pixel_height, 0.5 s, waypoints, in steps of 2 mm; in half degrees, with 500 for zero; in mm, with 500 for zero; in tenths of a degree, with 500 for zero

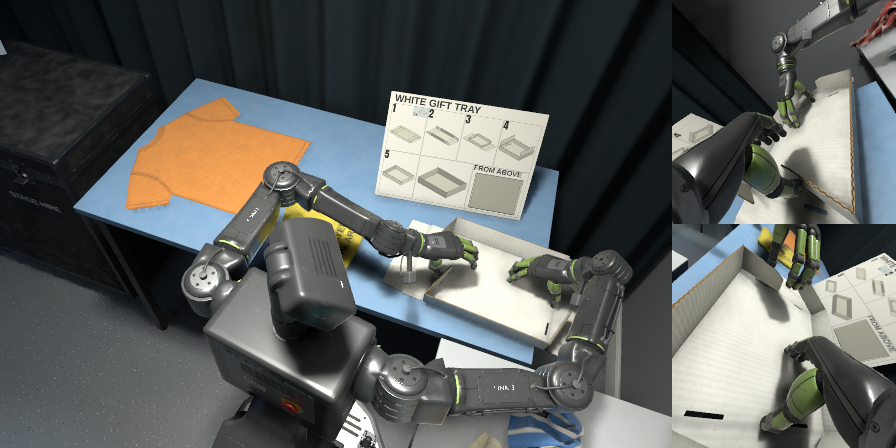R 513 1077 661, -2 100 3, -76 -3 64, 96, tips 15 -12 122, 21 106 124, 4 107 125, -12 107 122, -28 105 102. L 312 1025 690, 42 91 5, -90 43 -9, 70, tips 14 -4 124, 21 -89 126, 4 -89 125, -12 -90 122, -28 -92 108. Base. Camera 1892, 1 78 63, 100 -1 0

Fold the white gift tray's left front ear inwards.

R530292403498500499492t501504501i500500500m500492502r500501500l500500500 L463275433500494499499t501499501i500500500m500500500r500500500l500500500 B500500500
